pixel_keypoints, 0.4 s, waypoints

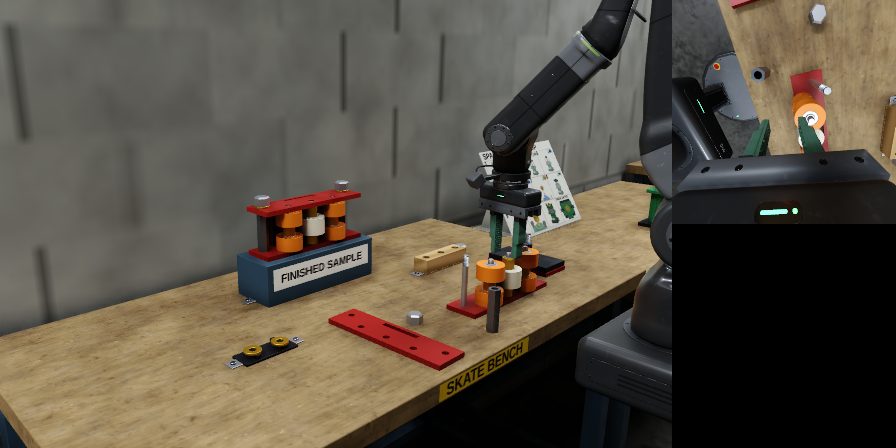R 325 47 1197, 1 96 27, -57 -22 79, 40. Base. Camera 504, -1 -96 -26

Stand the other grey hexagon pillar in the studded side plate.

R661470449667573446648558453 B500500500
